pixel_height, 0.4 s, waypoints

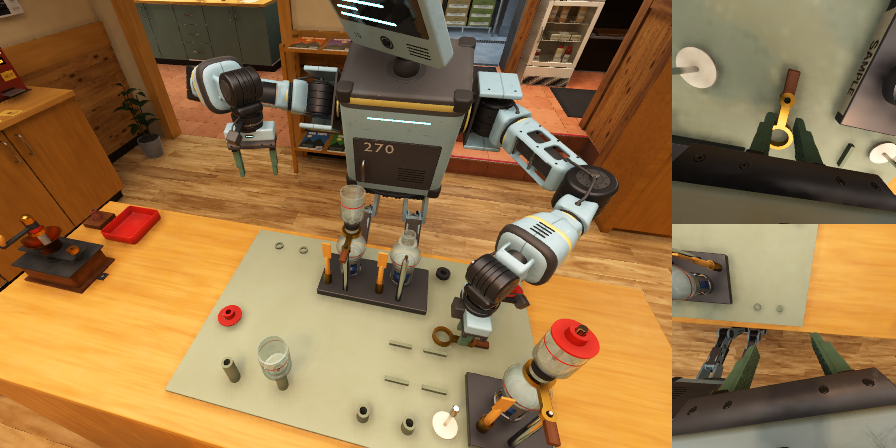R -203 460 701, 1 100 -1, -100 1 -7, 72. L 286 703 380, -1 100 0, -24 0 -97, 27. Base. Camera 750, -1 68 73, 100 1 0

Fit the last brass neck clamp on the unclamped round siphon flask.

R258169290 L460337024499500499500 B500500500
